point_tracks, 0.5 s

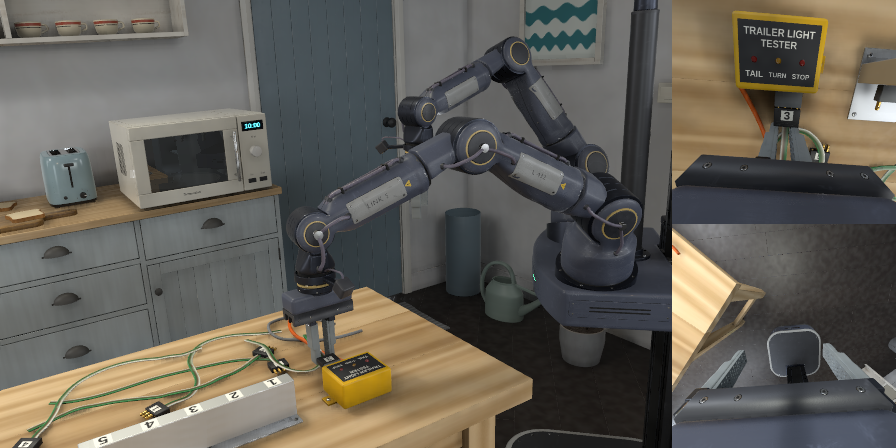R 200 -41 1389, 7 96 27, 27 -28 92, 110. L -23 224 1010, 9 97 24, -88 19 -44, 15. Camera 522, -7 -96 -28
0: (417.7, 155.8, 1.356)
1: (415.4, 213.2, 1.329)
2: (422.7, 199.2, 1.449)
10: (315.3, 287.6, 0.981)
11: (312.7, 356.1, 1.002)
12: (330.8, 350.2, 1.018)

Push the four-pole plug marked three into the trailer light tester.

0: (418.7, 155.6, 1.353)
1: (416.3, 213.2, 1.326)
2: (423.5, 199.1, 1.446)
10: (319.1, 290.6, 0.967)
11: (318.3, 361.1, 0.983)
12: (336.5, 354.8, 1.000)
